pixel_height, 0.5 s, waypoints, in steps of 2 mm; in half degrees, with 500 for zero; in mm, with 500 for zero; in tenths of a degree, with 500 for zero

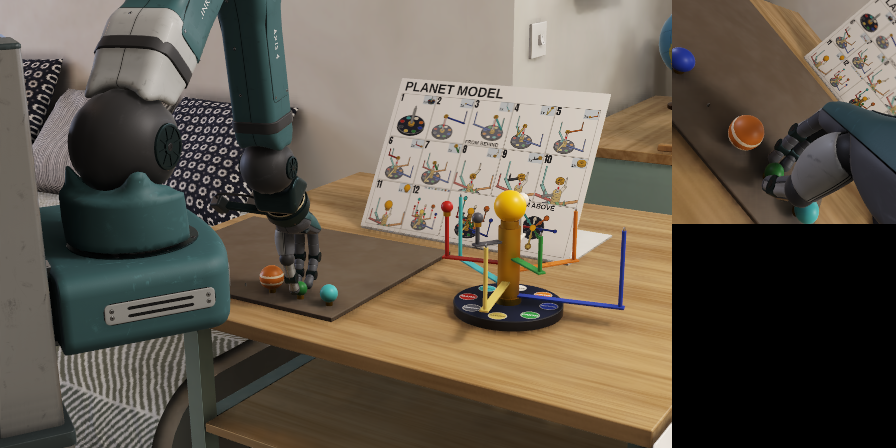R -70 518 1436, 0 100 0, 40 0 92, 14, tips 15 30 124, 24 58 126, 6 60 125. Base. Camera 1372, -1 29 96, 100 3 0

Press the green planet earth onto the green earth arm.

R299264441500501500486t501508499i500498499m500498499 B500500500
